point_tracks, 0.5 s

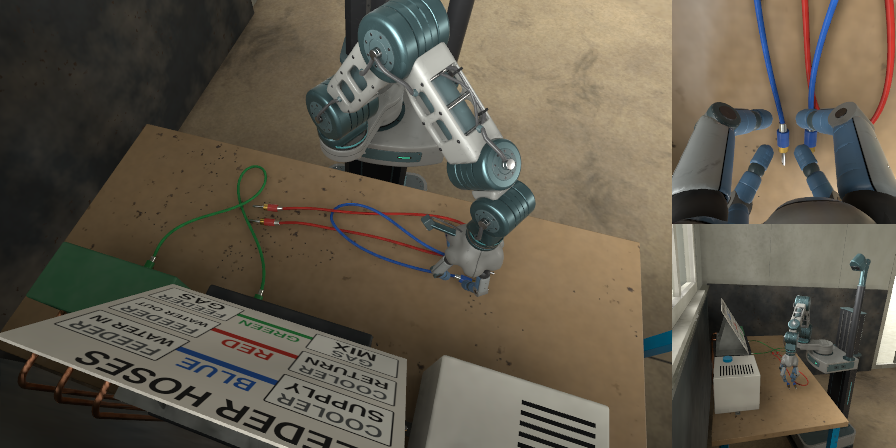R 263 96 823, 4 46 89, 95 -29 11, 44, tips 0 -32 158, 32 0 158, 0 31 158, -32 0 158. Base. Camera 830, -4 -47 -88
0: (475.1, 244.9, 0.717)
1: (445.4, 273.1, 0.820)
2: (473.0, 263.9, 0.827)
3: (0.000, -0.032, 0.158)
4: (0.032, 0.000, 0.158)
5: (0.000, 0.031, 0.158)
6: (-0.032, 0.000, 0.158)
base: (0.000, 0.000, 0.000)

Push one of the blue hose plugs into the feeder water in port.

0: (471.3, 251.9, 0.743)
1: (443.0, 278.4, 0.845)
2: (469.8, 269.4, 0.853)
4: (0.031, 0.000, 0.158)
